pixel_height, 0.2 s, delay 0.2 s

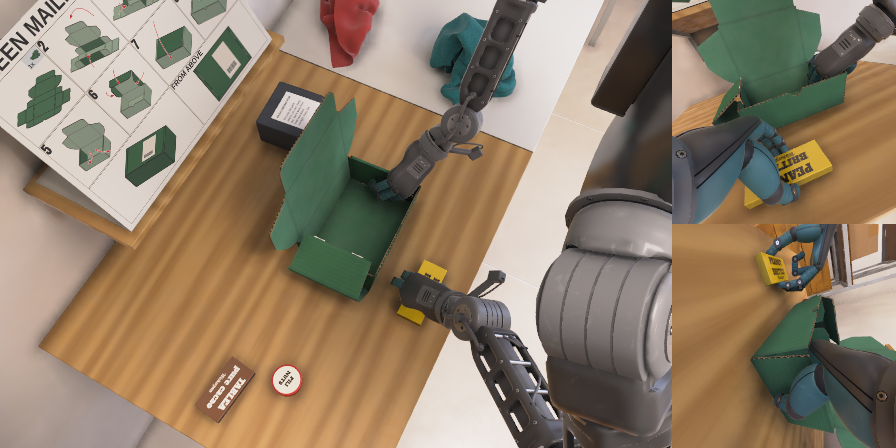R 58 1117 609, -54 79 27, -45 -1 -89, 4, tips 16 38 123, 19 56 124, 5 57 123, -12 57 121. L 127 1122 375, 10 96 25, 88 3 -47, 46, tips 16 -19 124, 23 -80 125, 6 -80 125, -10 -41 60. Base. Camera 1138, -4 91 42, 100 4 0

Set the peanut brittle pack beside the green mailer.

R384186014501500502496t503527487i500486494m500495497r501496498 L425282066500500500506t499509500i500496500m500499501r500500502 B500500500
